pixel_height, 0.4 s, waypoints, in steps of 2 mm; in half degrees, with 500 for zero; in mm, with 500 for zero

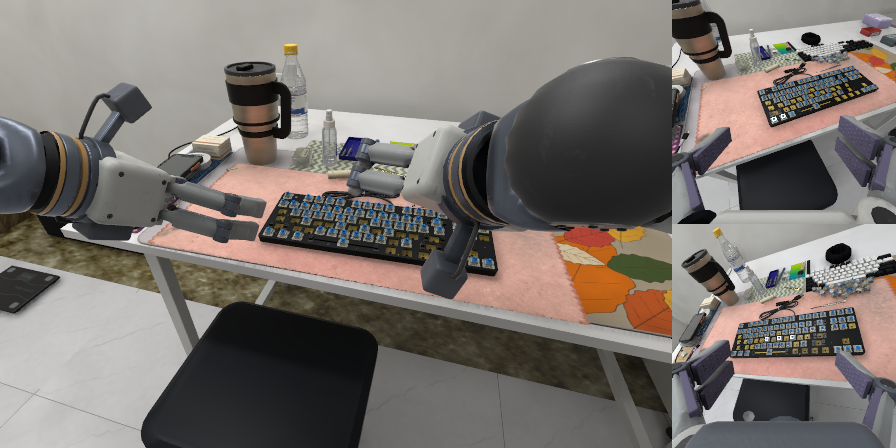R 87 195 323, -9 58 81, 94 32 -12, 120. L -138 218 348, 47 57 67, 82 0 -57, 120. Camera 1100, 0 58 81, 100 0 0

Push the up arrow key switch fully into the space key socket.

done
